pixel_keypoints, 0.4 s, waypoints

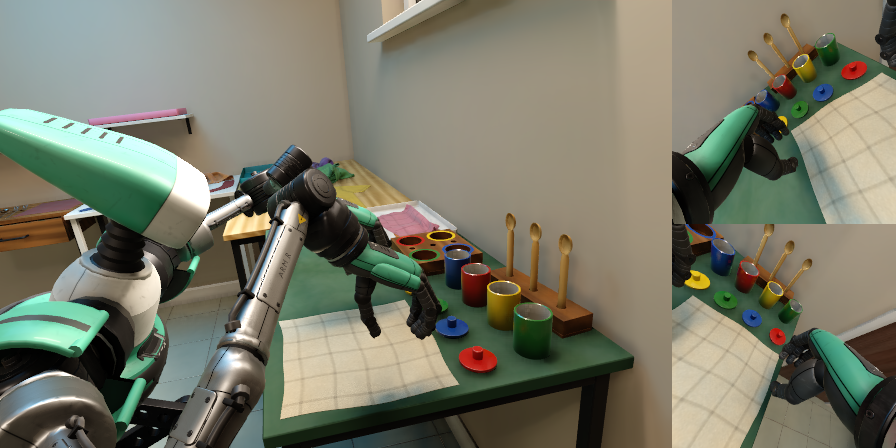R 80 137 545, 10 94 32, 98 -15 13, 38, tips 15 20 124, 21 74 125, 4 74 125, -13 74 122, -28 76 109. L 50 76 734, 13 94 32, -98 17 -11, 38, tips 15 -20 125, 21 -73 125, 4 -73 125, -12 -74 121, -27 -75 109. Base. Camera 1189, -11 -94 -31

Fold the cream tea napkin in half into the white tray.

R529570512516693513560678512t500500500i500499500m500499500r500499500l500500500 L505500509497595508529585509t500500500i500501500m500500500r500501500l500501500 B500500500
